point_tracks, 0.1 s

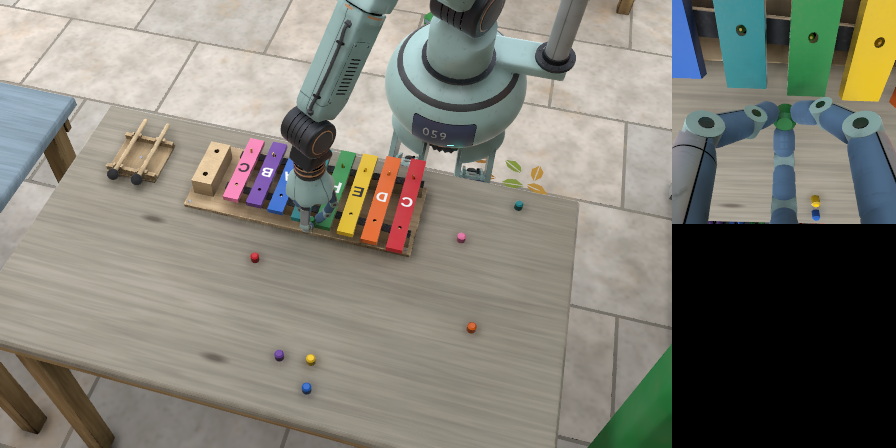R -50 -10 1451, -1 60 80, 73 55 -41, 12, tips 0 -13 146, 13 7 145, -12 7 146. Base. Camera 1235, 0 -60 -80
0: (309.0, 179.4, 1.355)
1: (304.7, 213.6, 1.457)
2: (316.0, 222.3, 1.444)
3: (0.000, -0.013, 0.146)
4: (0.013, 0.007, 0.145)
5: (-0.012, 0.007, 0.146)
base: (0.000, 0.000, 0.000)

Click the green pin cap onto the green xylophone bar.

0: (320.1, 152.9, 1.376)
1: (317.5, 189.7, 1.477)
2: (324.6, 195.1, 1.468)
3: (0.000, 0.002, 0.137)
4: (-0.006, -0.003, 0.134)
5: (0.007, -0.004, 0.133)
